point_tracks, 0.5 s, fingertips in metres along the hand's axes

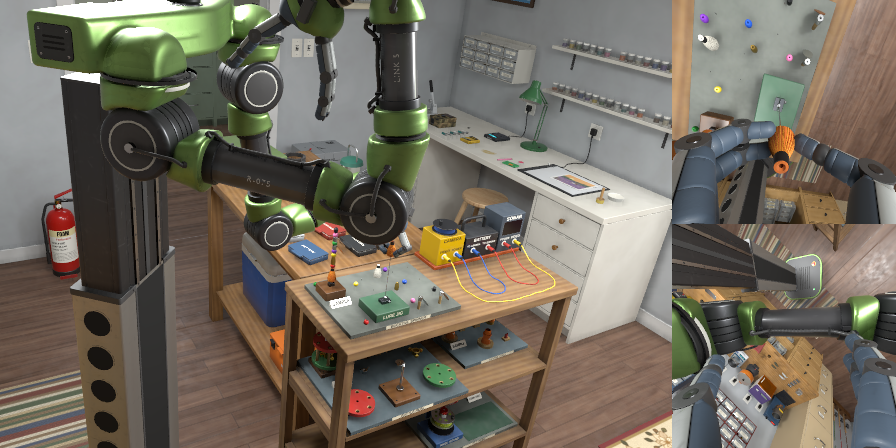R -81 -204 877, -43 78 45, 87 49 0, 126, tips 0 -75 145, 12 74 147, -12 74 147. L 160 88 1720, 1 90 44, 63 34 -70, 16, tips 0 16 130, 12 -16 131, -12 -18 130. Base. Camera 1884, 8 -90 -44
0: (313.7, 5.0, 0.822)
1: (235.5, 58.4, 0.877)
2: (323.2, 107.3, 0.876)
3 thumb: (0.000, -0.075, 0.145)
4 index: (0.012, 0.074, 0.147)
5 middle: (-0.012, 0.074, 0.147)
10: (392.4, 215.8, 1.668)
11: (395.4, 256.3, 1.708)
12: (386.6, 251.5, 1.733)
13 thumb: (0.000, 0.016, 0.130)
14 index: (0.012, -0.016, 0.131)
15 middle: (-0.012, -0.018, 0.130)
base: (0.000, 0.000, 0.000)

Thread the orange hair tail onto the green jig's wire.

0: (313.6, 5.0, 0.822)
1: (235.4, 58.3, 0.877)
2: (323.1, 107.2, 0.876)
3 thumb: (0.000, -0.075, 0.146)
10: (394.9, 220.9, 1.704)
11: (393.8, 263.1, 1.718)
12: (385.7, 259.9, 1.742)
13 thumb: (0.000, 0.015, 0.130)
14 index: (0.012, -0.015, 0.130)
15 middle: (-0.012, -0.016, 0.129)
